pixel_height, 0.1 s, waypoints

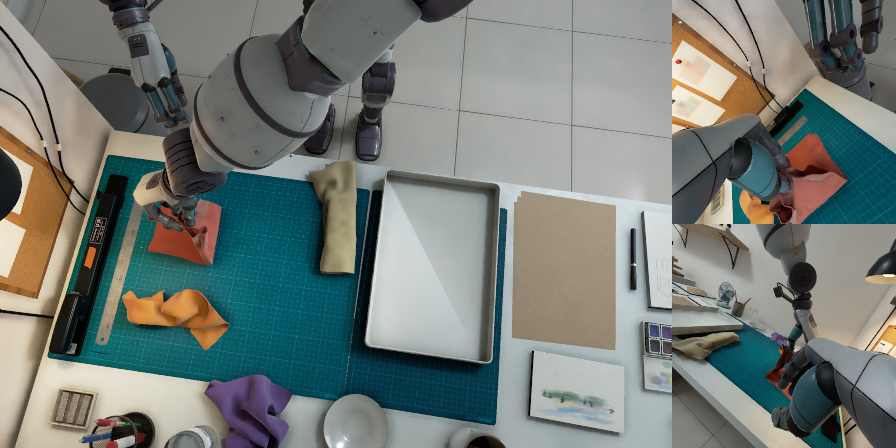R -311 904 521, 21 94 -28, 11 -31 -94, 30, tips 22 33 153, 30 83 155, 6 83 155. L -293 927 293, 10 96 -25, 97 -15 -18, 0, tips 21 -44 154, 30 -63 155, 6 -61 155. Base. Camera 1038, 1 96 29, 100 -1 0

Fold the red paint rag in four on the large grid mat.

R179107134500500500501t500501500i500499500 L171214109497500491500t501488497i499507497m500503499 B500500500
